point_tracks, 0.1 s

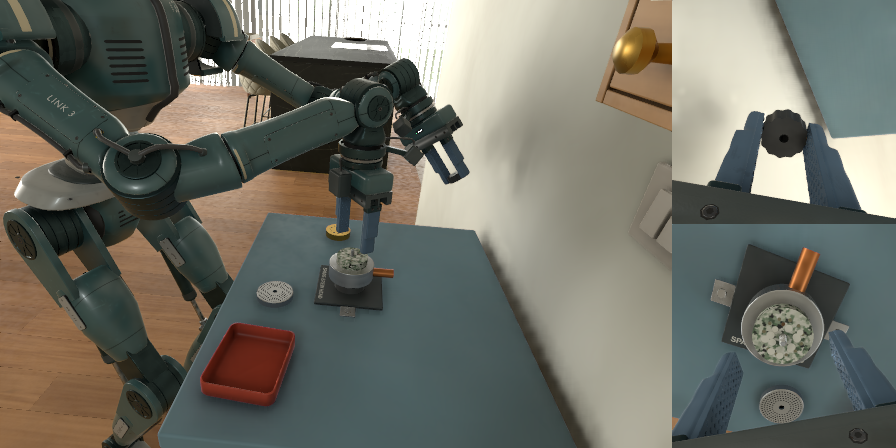R 30 18 678, -6 89 45, 49 42 -77, 66. L 229 -97 809, 54 83 13, -53 22 82, 31. Base. Camera 431, 6 -89 -46
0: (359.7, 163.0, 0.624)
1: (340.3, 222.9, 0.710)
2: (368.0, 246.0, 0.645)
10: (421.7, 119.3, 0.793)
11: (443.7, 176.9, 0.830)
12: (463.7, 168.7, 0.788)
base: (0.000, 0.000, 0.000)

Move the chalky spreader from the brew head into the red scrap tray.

0: (359.3, 166.2, 0.626)
1: (340.1, 225.5, 0.713)
2: (367.7, 248.8, 0.647)
10: (421.7, 119.3, 0.793)
11: (444.7, 176.5, 0.828)
12: (462.7, 169.1, 0.790)
